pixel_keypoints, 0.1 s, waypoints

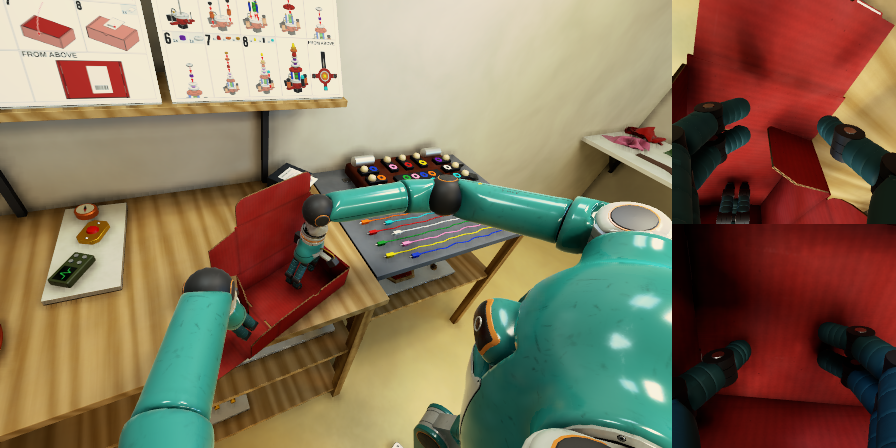R -87 135 857, -21 71 68, -54 50 -68, 49, tips 0 -33 146, 12 33 146, -12 33 147. L -228 207 685, -16 45 88, -87 -49 9, 50, tips 0 34 146, 12 -33 147, -12 -33 147. Base. Camera 701, 15 -73 -66

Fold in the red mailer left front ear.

R474534507476564511458590506t500499500i500512503m500500500 L378657442368658441397672463t500499500i500500501m500500500 B500500500
